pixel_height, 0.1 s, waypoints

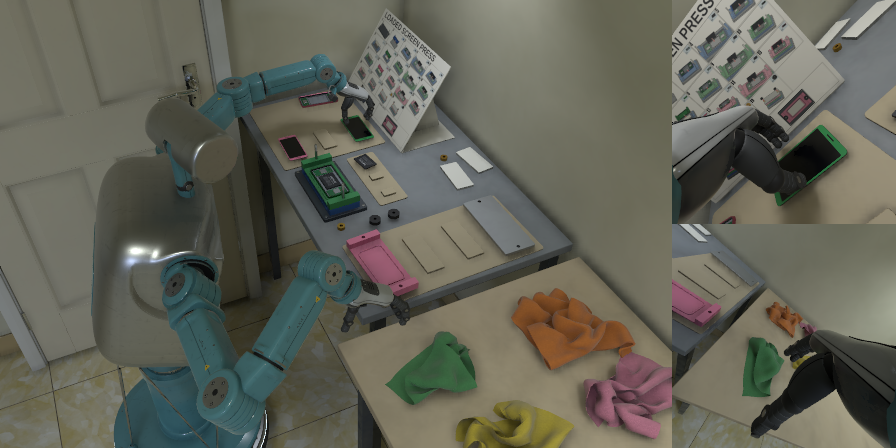R 52 1124 920, 0 100 0, 97 0 23, 96, tips 15 -12 123, 21 106 124, 4 106 125. L 39 1266 1865, 0 100 1, -93 0 -36, 54, tips 15 -12 124, 21 -81 125, 4 -81 125. Base. Camera 1318, -2 68 73, 100 2 0

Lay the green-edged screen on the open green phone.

R372321193 L356122034500500500501t500500500i500500500m501499500 B500500500
